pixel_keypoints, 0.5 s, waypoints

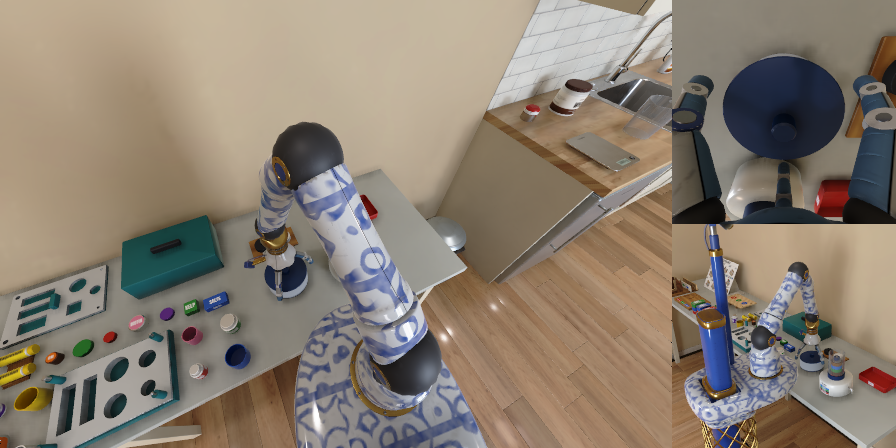R -164 155 837, 0 61 80, 8 -79 60, 142, tips 0 -88 143, 76 43 144, -76 43 143. Base. Head -17 53. Camera 829, 0 -61 -80

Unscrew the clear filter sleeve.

R441508381430576399464513393t500499499i502501499m499501499 B500500500
